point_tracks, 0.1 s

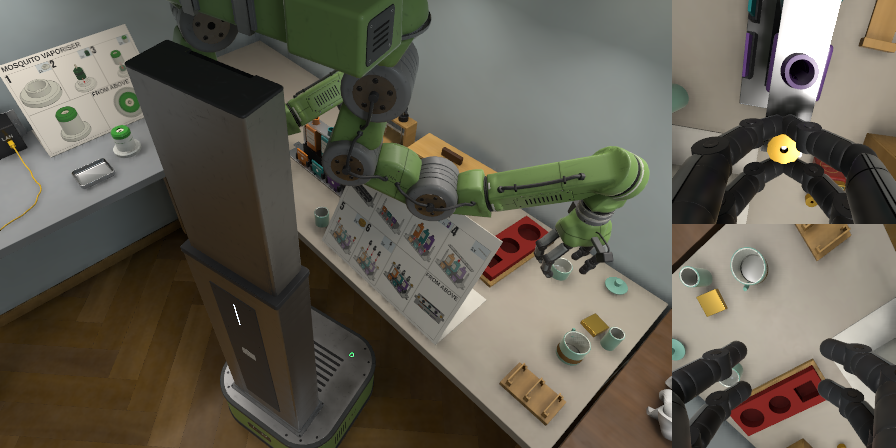R 470 82 995, 1 66 75, -99 8 -6, 56, tips 18 -36 146, 18 36 147, -18 36 147, -18 -36 146. L 76 -206 1366, 1 67 75, 64 -58 50, 0, tips 19 4 146, 18 -6 147, -18 -5 147, -18 6 147. Base. Camera 1039, -1 -66 -75
0: (584.7, 224.3, 0.905)
1: (580.1, 260.9, 0.998)
2: (544.6, 264.1, 0.993)
3: (0.018, -0.036, 0.146)
4: (0.018, 0.036, 0.147)
5: (-0.018, 0.036, 0.147)
6: (-0.018, -0.036, 0.146)
10: (363.1, 115.1, 1.276)
11: (363.8, 148.5, 1.371)
12: (359.5, 152.1, 1.361)
13: (0.019, 0.004, 0.146)
14: (0.018, -0.006, 0.147)
15: (-0.018, -0.005, 0.147)
16: (-0.018, 0.006, 0.147)
base: (0.000, 0.000, 0.000)

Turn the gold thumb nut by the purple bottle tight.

0: (584.5, 224.1, 0.905)
1: (580.2, 260.7, 0.998)
2: (544.3, 264.0, 0.993)
6: (-0.018, -0.037, 0.146)
10: (363.0, 114.7, 1.276)
11: (364.6, 149.0, 1.368)
12: (358.2, 150.9, 1.363)
13: (0.018, -0.008, 0.140)
14: (0.018, 0.015, 0.136)
15: (-0.018, 0.014, 0.137)
16: (-0.018, -0.013, 0.137)
